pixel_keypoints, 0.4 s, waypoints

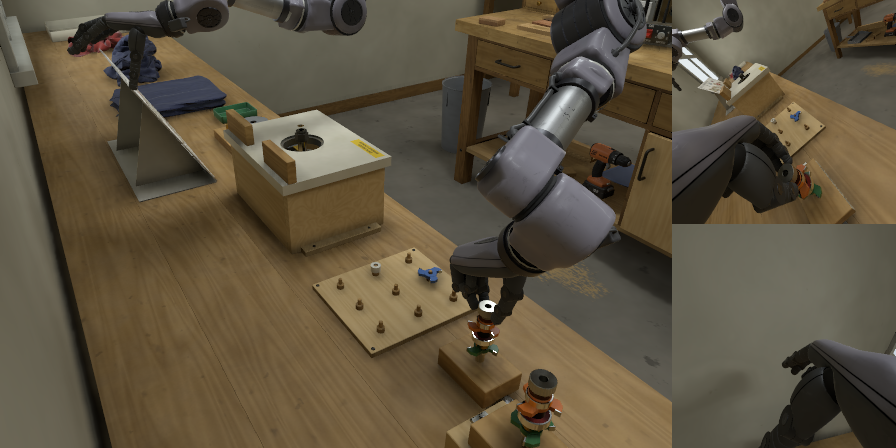R -429 -294 1007, -55 79 28, -84 -51 -20, 96, tips 15 -12 123, 26 105 124, 5 106 125, -16 106 122, -40 102 103. L 207 111 731, 3 85 53, 40 47 -79, 22, tips 14 -28 125, 22 -65 126, 5 -65 126, -12 -43 56, -28 -40 51. Base. Camera 1463, -3 -85 -53

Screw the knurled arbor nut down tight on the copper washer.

R298177500 L661510499668630508633614492t500504500i500496500m500497500r500500500l500500500 B500500500
